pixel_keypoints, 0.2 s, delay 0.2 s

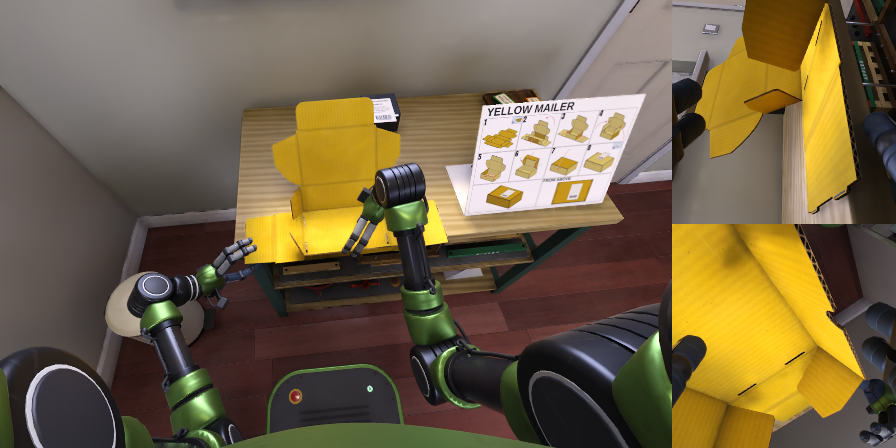R 50 27 773, -38 64 67, -27 61 -74, 99, tips 0 -59 145, 12 58 147, -12 57 147. L -210 83 785, 82 -47 32, -3 51 86, 101, tips 0 60 145, 12 -58 147, -12 -58 147. Base. Head -5 59. Camera 759, 0 -51 -86

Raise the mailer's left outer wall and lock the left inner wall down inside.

R540484556523506550513554547i500499500m500500500 L372582501421560505412528497t500500500i500500500m500500500 B500500500
